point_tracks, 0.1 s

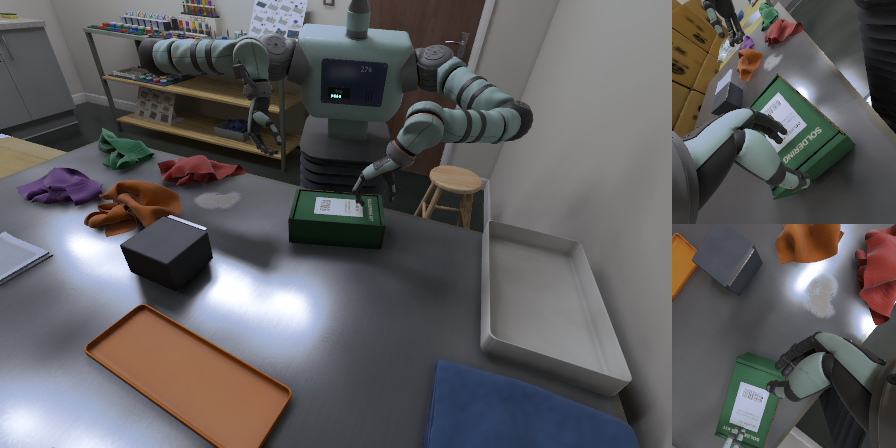R -142 -181 765, 63 76 -13, -57 57 58, 18, tips 13 24 105, 18 55 106, 3 54 105. L 93 -60 783, 7 80 59, 100 -4 -6, 59, tips 13 -2 105, 18 -77 105, 4 -70 105. Base. Camera 509, 7 -80 -59
0: (242.8, 107.7, 0.780)
1: (277.7, 139.1, 0.754)
2: (270.1, 150.7, 0.776)
3: (0.013, 0.024, 0.105)
4: (0.018, 0.055, 0.106)
5: (0.003, 0.054, 0.105)
10: (374.1, 150.5, 0.712)
11: (391.0, 197.0, 0.780)
12: (357.6, 198.5, 0.785)
13: (0.013, -0.002, 0.105)
14: (0.018, -0.077, 0.105)
15: (0.004, -0.070, 0.105)
base: (0.000, 0.000, 0.000)

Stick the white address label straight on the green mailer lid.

0: (242.7, 107.3, 0.779)
1: (277.5, 138.9, 0.754)
2: (270.0, 150.3, 0.775)
10: (365.0, 150.1, 0.712)
11: (383.4, 196.5, 0.780)
12: (348.8, 198.2, 0.786)
15: (0.004, -0.075, 0.105)
base: (0.000, 0.000, -0.001)
